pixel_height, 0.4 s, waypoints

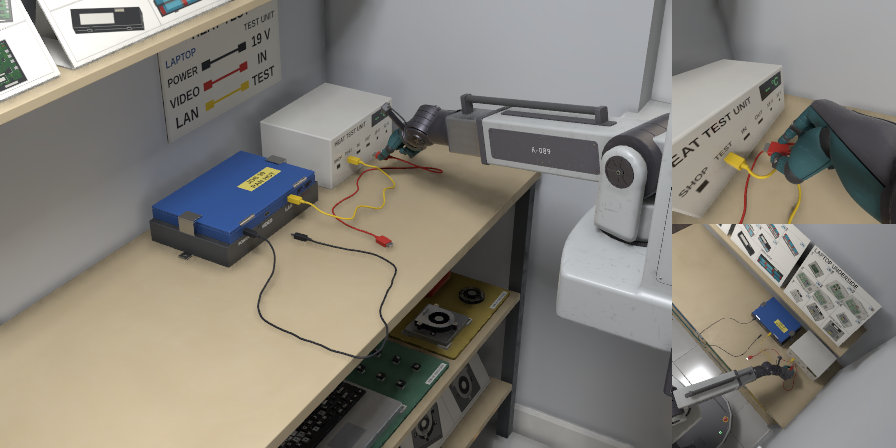R 93 1007 2031, -58 76 27, 42 0 91, 0, tips 16 33 121, 16 62 122, 7 32 70, -8 28 64, -17 31 57. Base. Camera 1074, -1 51 86, 100 2 0

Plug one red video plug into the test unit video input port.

R377153060501515500500t505533482i506466485m500500500r500500499l501500501 B500500500
